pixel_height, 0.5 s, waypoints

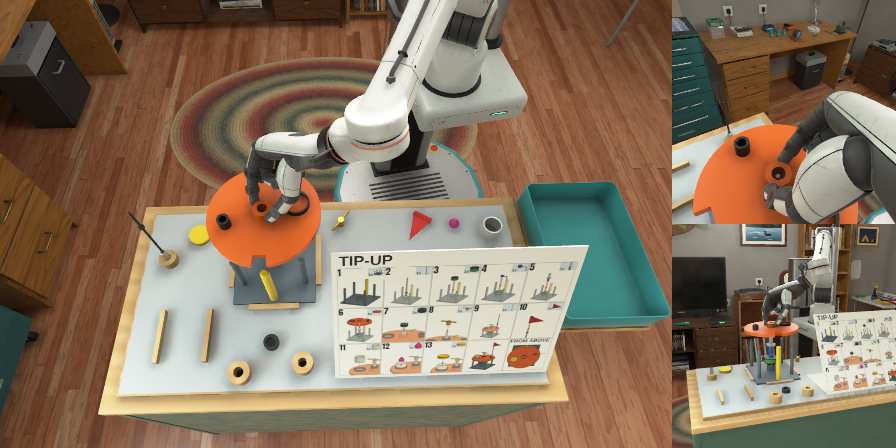R -142 662 414, -37 87 -33, -67 1 75, 15, tips 23 42 176, 22 92 177, 9 64 89, -14 60 80, -31 59 72. Camera 892, -1 87 49, 100 1 0

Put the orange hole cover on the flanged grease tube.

R264206224501497500485t502521494i503479494m500500500r500500500l501500500
